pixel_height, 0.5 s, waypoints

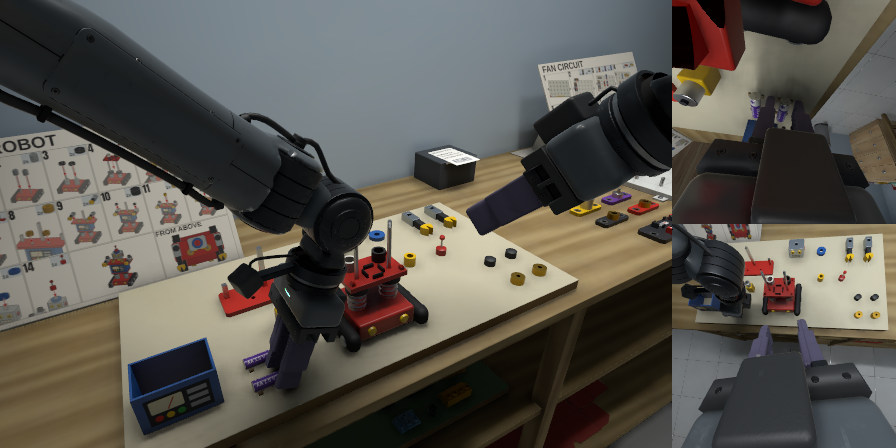R 148 177 348, -44 71 55, 78 0 63, 38. L -82 391 359, -34 93 -17, 45 1 -89, 26. Base. Camera 430, -2 47 88, 100 4 0

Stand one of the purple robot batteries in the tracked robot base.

R498208253500500500500 L283359051500500499481 B500500500
